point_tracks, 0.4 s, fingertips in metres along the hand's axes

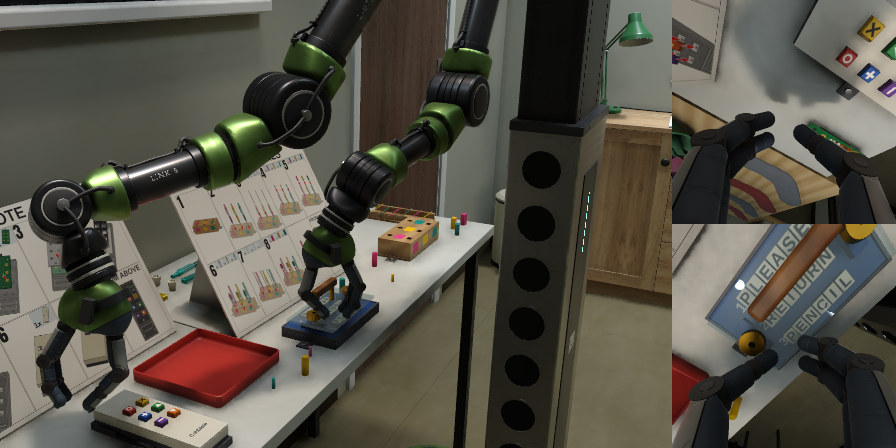R -6 148 1295, 6 94 34, 94 -16 30, 19, tips 0 -14 143, 12 22 146, -12 22 147. L -330 219 955, -23 97 4, 97 23 1, 18, tips 0 18 146, 12 -17 147, -12 -16 146. Base. Camera 604, 1 -95 -31
0: (327.3, 243.9, 1.255)
1: (320.8, 310.9, 1.289)
2: (342.1, 306.4, 1.301)
3 thumb: (0.000, -0.014, 0.143)
4 index: (0.012, 0.022, 0.146)
5 middle: (-0.012, 0.022, 0.147)
10: (96.1, 303.4, 0.950)
11: (90.5, 398.1, 0.955)
12: (61.4, 391.4, 0.955)
13 thumb: (0.000, 0.018, 0.146)
14 index: (0.012, -0.017, 0.147)
15 middle: (-0.012, -0.016, 0.146)
base: (0.000, 0.000, 0.000)

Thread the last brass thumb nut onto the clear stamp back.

0: (317.9, 246.7, 1.242)
1: (307.8, 315.0, 1.275)
2: (336.5, 309.0, 1.290)
3 thumb: (0.000, -0.026, 0.146)
4 index: (0.012, 0.021, 0.146)
5 middle: (-0.012, 0.021, 0.147)
10: (94.9, 304.6, 0.950)
11: (89.4, 399.3, 0.955)
12: (60.3, 392.7, 0.954)
13 thumb: (0.000, 0.018, 0.145)
14 index: (0.012, -0.018, 0.147)
